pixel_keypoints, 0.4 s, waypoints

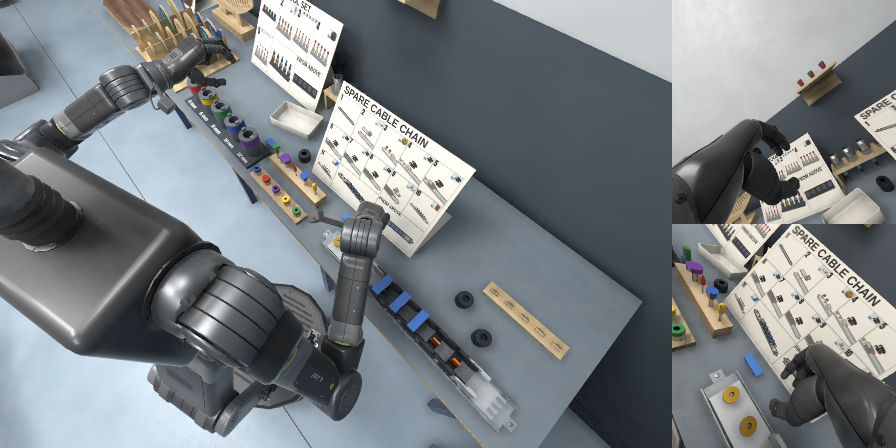R 65 14 792, -3 42 91, 36 -84 40, 20, tips 15 22 124, 15 71 126, 7 44 74, -10 41 66, -22 39 59. L -272 -377 751, 52 -13 84, -46 79 40, 41, tips 15 -19 124, 24 -75 125, 6 -74 125, -10 -40 66, -22 -39 59. Base. Camera 817, -3 -46 -88

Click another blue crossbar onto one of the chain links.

R530474500523514502527499498t500499500i500500500m500500500r500500500l500500500 L342244499385289501394248497t500500500m500499500r500500499l500500500 B501578502
